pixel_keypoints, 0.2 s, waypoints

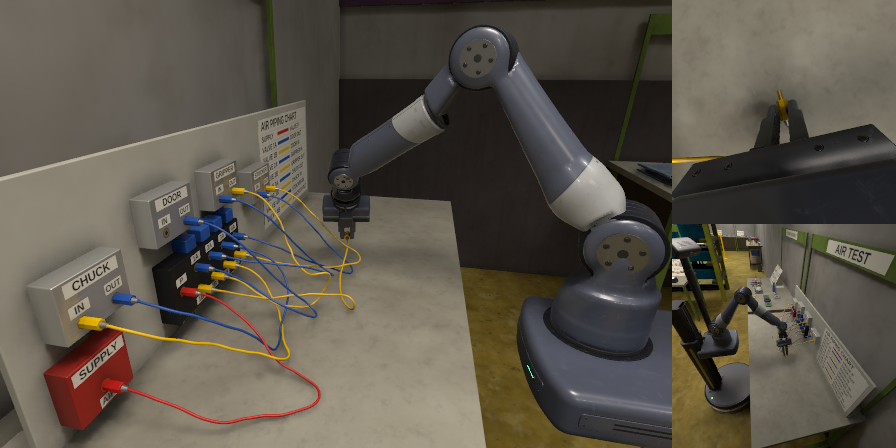R 29 24 1027, 4 63 77, 100 1 -6, 14. Base. Camera 458, 0 -93 -37

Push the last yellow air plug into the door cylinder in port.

R509466501507512500514512501 B500500500
